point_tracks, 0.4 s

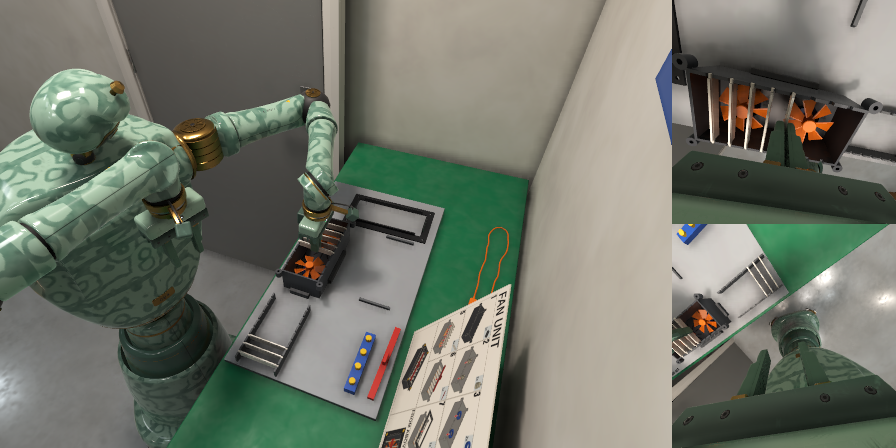R -285 55 830, 2 70 71, -68 53 -51, 40. L -51 55 1112, -6 68 73, -37 66 -65, 2. Camera 918, -1 -71 -71
0: (167.7, 205.8, 0.745)
1: (199.0, 243.2, 0.845)
2: (172.1, 260.7, 0.815)
10: (316.1, 211.5, 1.024)
11: (313.1, 247.6, 1.104)
12: (316.6, 241.5, 1.119)

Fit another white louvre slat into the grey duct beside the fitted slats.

0: (167.7, 206.0, 0.745)
1: (199.0, 243.3, 0.845)
2: (172.1, 260.9, 0.815)
10: (312.3, 213.2, 1.034)
11: (312.6, 249.5, 1.112)
12: (315.8, 244.0, 1.126)
